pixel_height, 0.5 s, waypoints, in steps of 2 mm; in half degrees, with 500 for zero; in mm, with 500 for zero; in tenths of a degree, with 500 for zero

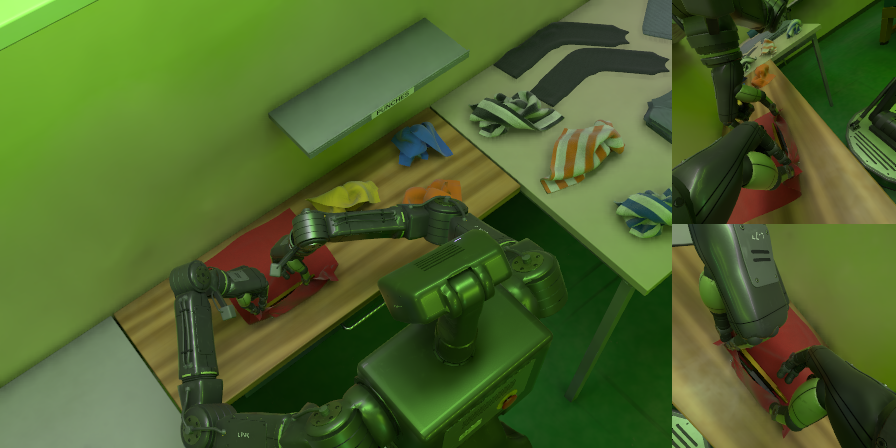R -166 1559 895, 21 96 -16, -76 26 59, 36, tips 15 21 124, 24 72 125, 6 72 125, -10 40 66, -21 39 60. L -248 1563 820, 9 99 -10, -79 1 -61, 0, tips 15 -41 125, 16 -53 126, 6 -45 63, -10 -43 56, -22 -42 51. Base. Camera 2433, -4 83 55, 100 5 0

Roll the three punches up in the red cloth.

R299284423500500500501t500500500i500500500m500500500r500500500l500500500 L258307435t505466482i508535480m500501501r500500500l501500500 B500500500
